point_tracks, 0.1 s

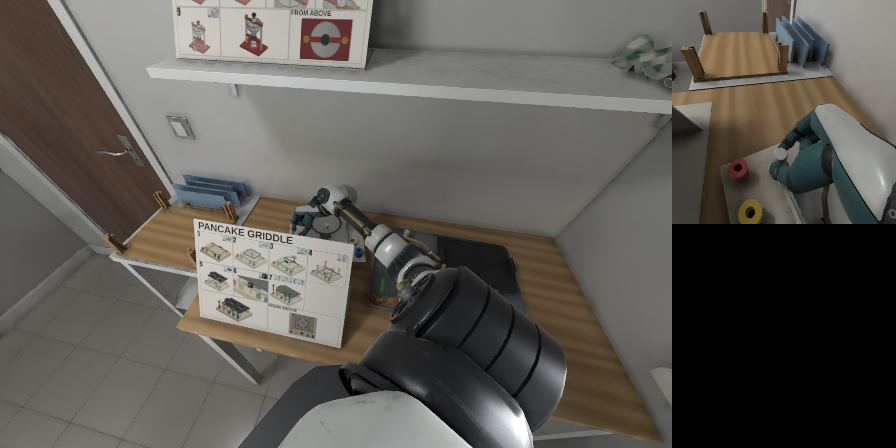R -133 34 842, -37 86 35, -72 -50 48, 5, tips 16 33 124, 16 60 125, 7 45 63, -10 43 56, -22 42 51. Base. Head -49 46. Camera 1556, 0 -69 -72
0: (308.0, 202.0, 0.799)
1: (299.0, 234.6, 0.836)
2: (294.3, 230.9, 0.848)
3: (0.016, 0.033, 0.124)
4: (0.016, 0.060, 0.125)
5: (0.007, 0.045, 0.063)
6: (-0.010, 0.043, 0.056)
7: (-0.022, 0.042, 0.051)
base: (0.000, 0.000, 0.000)
head: (-0.850, 0.800)

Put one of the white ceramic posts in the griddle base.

0: (308.1, 203.4, 0.803)
1: (298.8, 235.4, 0.841)
2: (295.1, 232.4, 0.851)
3: (0.017, 0.045, 0.121)
4: (0.018, 0.049, 0.121)
6: (-0.011, 0.043, 0.056)
7: (-0.021, 0.041, 0.051)
